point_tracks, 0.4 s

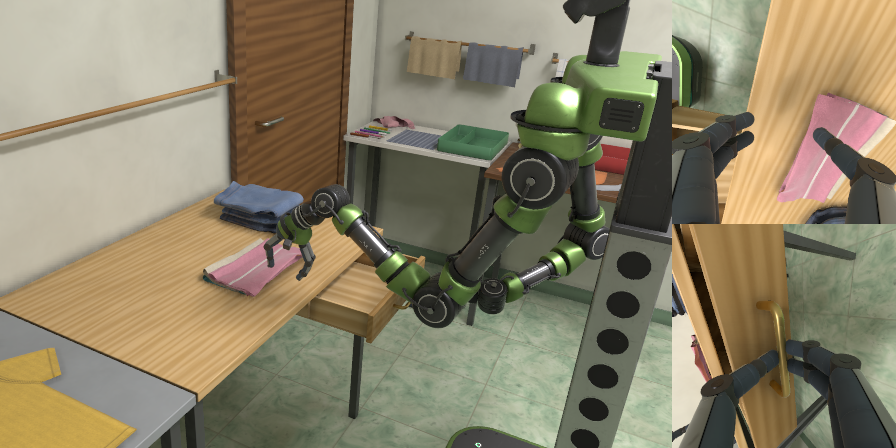R 223 221 1739, -73 38 57, 51 85 8, 4, tips 0 -13 144, 12 9 144, -12 8 145. L -128 112 1543, -22 85 48, -94 -32 13, 64, tips 0 41 146, 12 -40 147, -12 -40 147. Base. Camera 1631, 5 -91 -41
0: (446.2, 285.5, 1.671)
1: (409.8, 295.5, 1.738)
2: (413.9, 302.4, 1.740)
3: (0.000, -0.013, 0.144)
4: (0.012, 0.009, 0.144)
5: (-0.012, 0.008, 0.145)
10: (294.0, 227.2, 1.486)
11: (270.2, 261.2, 1.549)
12: (300.6, 271.9, 1.538)
13: (0.000, 0.041, 0.146)
14: (0.012, -0.040, 0.147)
15: (-0.012, -0.040, 0.147)
base: (0.000, 0.000, 0.000)

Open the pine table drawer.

0: (450.7, 286.7, 1.667)
1: (414.4, 297.3, 1.734)
2: (417.9, 303.1, 1.736)
3: (0.000, 0.011, 0.131)
4: (0.012, -0.005, 0.138)
5: (-0.012, -0.007, 0.137)
10: (294.2, 227.1, 1.485)
11: (270.3, 261.1, 1.548)
12: (300.9, 271.8, 1.538)
13: (0.000, 0.042, 0.146)
14: (0.012, -0.041, 0.147)
15: (-0.012, -0.041, 0.147)
